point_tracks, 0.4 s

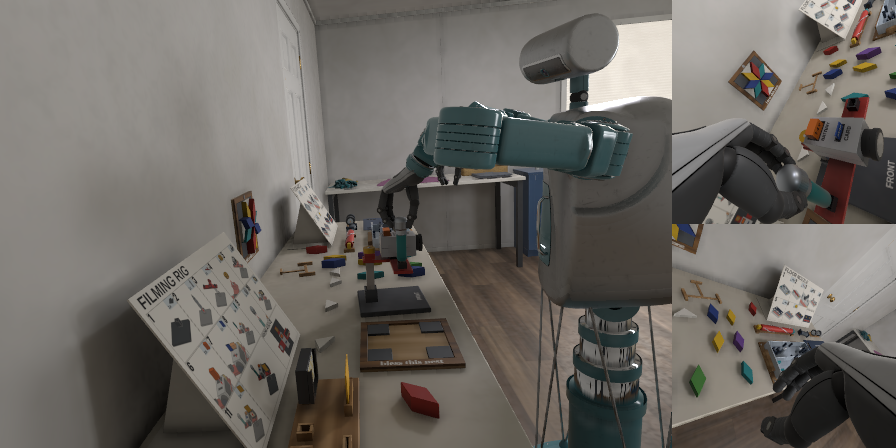R 368 -139 1416, 8 98 19, -54 -12 83, 31, tips 15 24 124, 24 69 126, 7 70 125. L 154 -4 1049, 6 98 19, 82 6 -57, 26, tips 16 -25 124, 24 -67 125, 7 -66 125. Base. Camera 454, -8 -98 -19
0: (447.8, 142.3, 1.393)
1: (454.9, 180.2, 1.395)
2: (443.0, 179.6, 1.437)
3: (0.015, 0.024, 0.124)
4: (0.024, 0.069, 0.126)
5: (0.007, 0.070, 0.125)
10: (397.7, 171.1, 1.026)
11: (408.0, 221.9, 1.036)
12: (390.5, 220.7, 1.062)
13: (0.016, -0.025, 0.124)
14: (0.024, -0.067, 0.125)
15: (0.007, -0.066, 0.125)
base: (0.000, 0.000, 0.000)

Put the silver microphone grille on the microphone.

0: (447.7, 142.3, 1.393)
1: (454.9, 180.2, 1.395)
2: (442.9, 179.6, 1.438)
3: (0.014, 0.024, 0.124)
10: (397.6, 171.1, 1.026)
11: (401.1, 222.5, 1.034)
12: (396.8, 220.2, 1.064)
13: (0.018, -0.046, 0.119)
14: (0.022, -0.056, 0.122)
15: (0.006, -0.057, 0.121)
